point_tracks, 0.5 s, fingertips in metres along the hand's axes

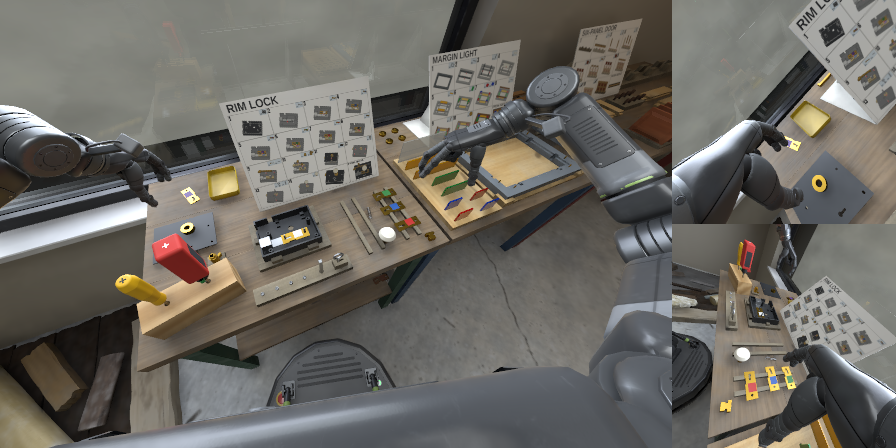R 273 -116 553, -10 69 71, -97 -23 8, 96, tips 15 -12 123, 24 105 124, 6 106 125, -10 40 66, -21 39 60. L -414 -82 524, -1 58 81, 14 81 -57, 64, tips 15 -7 125, 23 -87 126, 6 -86 126, -10 -41 65, -22 -39 60. Base. Head -7 51. Camera 554, 1 -58 -82
0: (472.3, 126.8, 0.467)
1: (470.3, 180.6, 0.548)
2: (422.4, 170.7, 0.557)
3 thumb: (0.015, -0.012, 0.123)
4 index: (0.024, 0.105, 0.124)
5 middle: (0.006, 0.106, 0.125)
6 ring: (-0.010, 0.040, 0.066)
7 little: (-0.021, 0.039, 0.060)
10: (116.7, 142.7, 0.426)
11: (150.8, 201.2, 0.499)
12: (162.3, 175.1, 0.548)
13 thumb: (0.015, -0.007, 0.125)
14 index: (0.023, -0.087, 0.126)
15 middle: (0.006, -0.086, 0.126)
16 ring: (-0.010, -0.041, 0.065)
17 little: (-0.022, -0.039, 0.060)
base: (0.000, 0.000, 0.000)
head: (-0.131, 0.885)

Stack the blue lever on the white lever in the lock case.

0: (429.3, 119.0, 0.466)
1: (432.3, 162.0, 0.573)
2: (390.9, 169.7, 0.550)
7 little: (-0.022, 0.039, 0.060)
10: (116.1, 142.6, 0.425)
11: (150.4, 201.2, 0.499)
12: (161.9, 175.1, 0.547)
16 ring: (-0.010, -0.041, 0.066)
17 little: (-0.021, -0.039, 0.059)
head: (-0.128, 0.885)
